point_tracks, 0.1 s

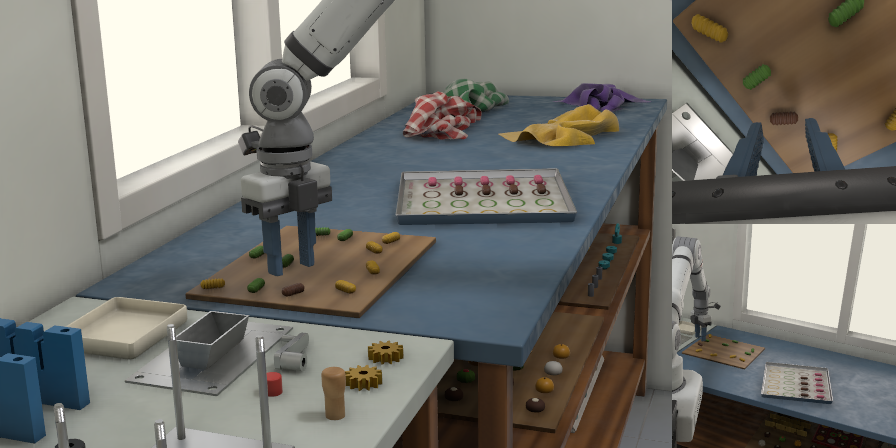R -58 48 1366, 4 96 29, 77 -22 60, 41. Base. Camera 490, -5 -96 -29
0: (284.7, 170.2, 1.331)
1: (271.2, 265.6, 1.348)
2: (308.5, 254.4, 1.384)
base: (0.000, 0.000, 0.000)

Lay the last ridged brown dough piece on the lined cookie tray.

0: (285.3, 183.9, 1.337)
1: (271.6, 278.6, 1.354)
2: (309.4, 267.3, 1.390)
